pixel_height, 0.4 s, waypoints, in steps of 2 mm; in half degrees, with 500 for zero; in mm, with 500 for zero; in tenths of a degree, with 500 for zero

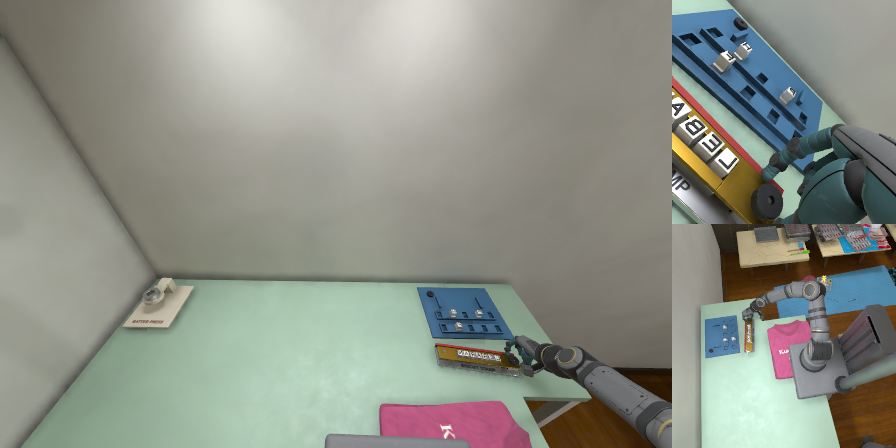R 525 730 341, 0 100 0, 15 0 99, 13, tips -1 20 105, 26 53 105, 6 38 58. Base. Camera 1576, 0 58 81, 100 0 0

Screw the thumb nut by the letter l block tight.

R514357423500500500487t510514499i494486496m500500500 B500500500
